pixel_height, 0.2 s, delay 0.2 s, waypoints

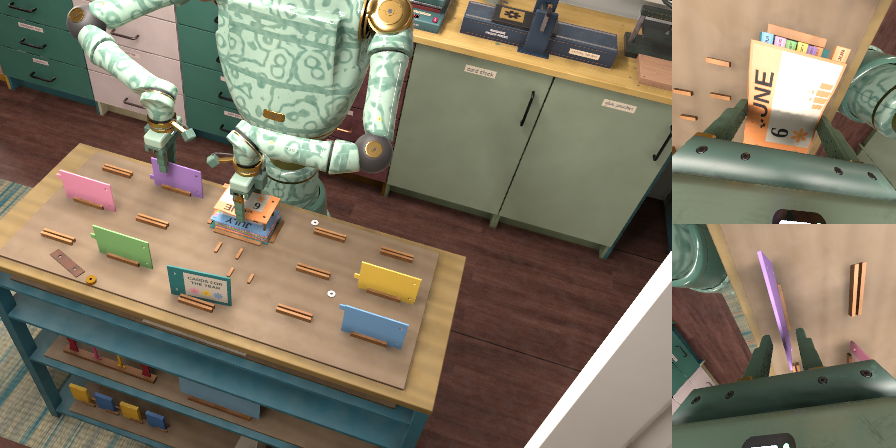R -341 1064 1212, -1 100 0, -30 0 -95, 34. L -117 1084 1100, 2 100 2, 32 -2 95, 94. Base. Camera 1166, 7 72 69, 100 -10 0

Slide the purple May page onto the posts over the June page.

R167163098500500500466 L248205074500499500499 B501500501
